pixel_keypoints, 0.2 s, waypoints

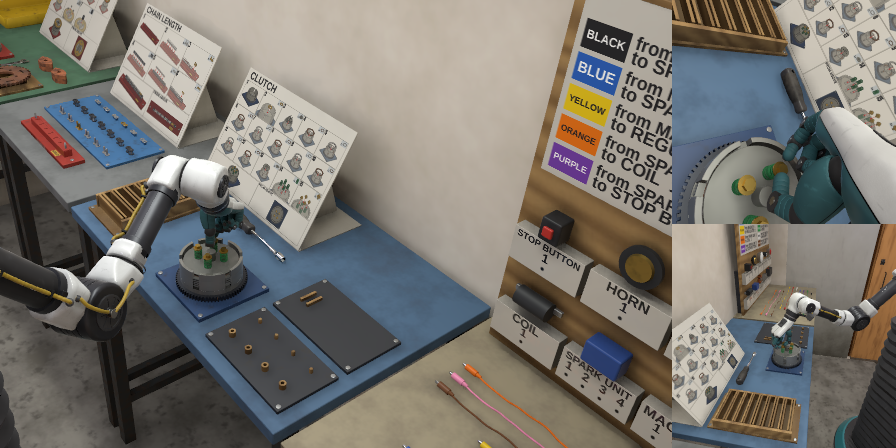R -252 36 1507, -7 86 50, 14 -49 86, 6, tips 18 32 107, 18 62 108, 7 44 74, -10 40 66, -21 39 59. Base. Camera 1852, 7 -82 -57

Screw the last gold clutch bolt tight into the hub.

R377449500380527503378521499t500505500i500495500m500500500r500500500l500500500
